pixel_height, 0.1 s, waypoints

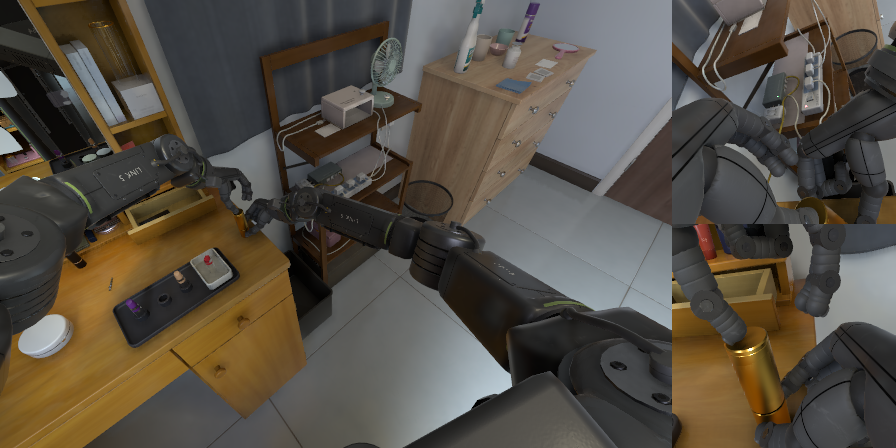R -216 548 488, -69 64 -35, -46 -1 89, 10, tips 12 24 105, 13 55 106, 5 38 52, -9 36 47, -18 35 43. L -217 477 503, 17 98 -7, -34 -1 -94, 32, tips 13 -16 104, 20 -62 105, 6 -61 105, -8 -34 54, -19 -33 49. Base. Camera 567, 0 74 68, 100 0 0

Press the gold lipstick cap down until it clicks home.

R245227019499501500490t501509497i502489497m500500500r500500500l500500500 L241206077500500500499t500500500i501501500m500500500r500500501l500500500 B500500500
